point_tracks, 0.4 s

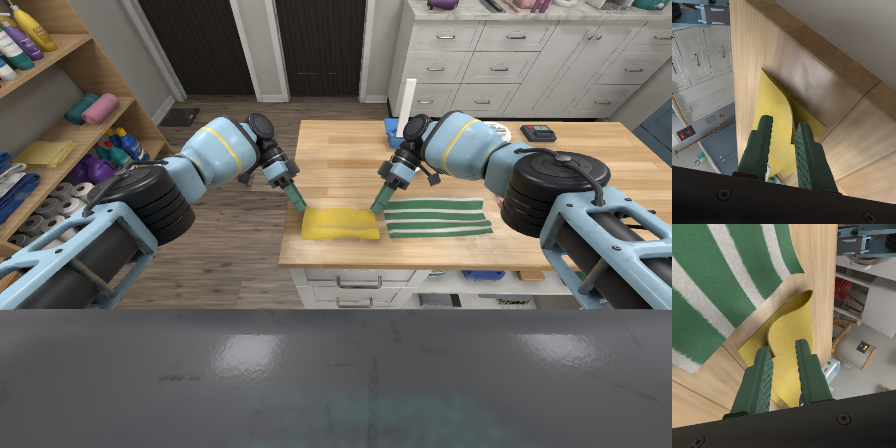R 105 -42 618, -50 84 23, -1 26 -96, 23. L -90 -47 620, 51 83 23, 0 -27 96, 22. Base. Head 0 56. Camera 1379, 0 -56 -83
0: (401.0, 166.0, 0.590)
1: (374.0, 205.4, 0.638)
2: (376.6, 208.7, 0.597)
10: (274.7, 164.4, 0.592)
11: (301.6, 203.6, 0.640)
12: (299.3, 206.7, 0.599)
base: (0.000, 0.000, 0.000)
head: (0.000, 0.977)

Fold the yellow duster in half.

0: (408.7, 157.5, 0.571)
1: (380.0, 197.2, 0.631)
2: (383.2, 202.0, 0.589)
10: (267.1, 155.7, 0.573)
11: (295.5, 195.2, 0.633)
12: (292.6, 200.1, 0.590)
head: (0.002, 0.977)
